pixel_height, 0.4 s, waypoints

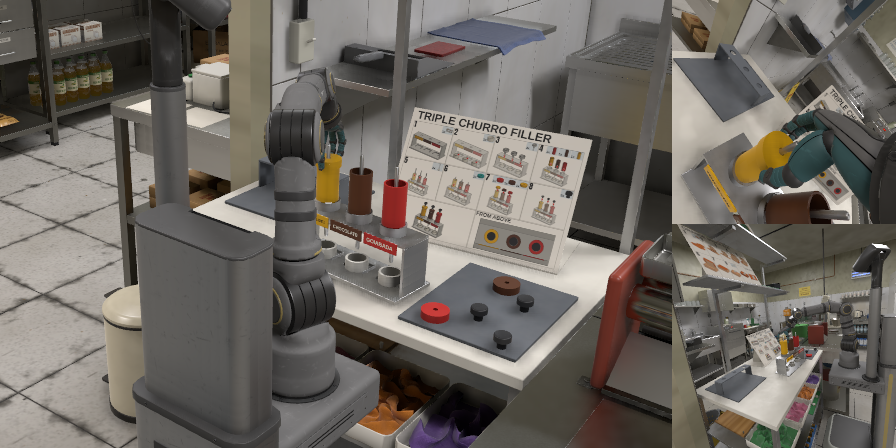R 8 659 1787, -2 100 2, 43 -1 90, 49, tips 13 8 104, 20 69 105, 5 69 105. Base. Camera 890, 1 41 91, 100 -3 0

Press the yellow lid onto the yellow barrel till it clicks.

R327156239499500500512t500492499i500507500m500507500 B500500500
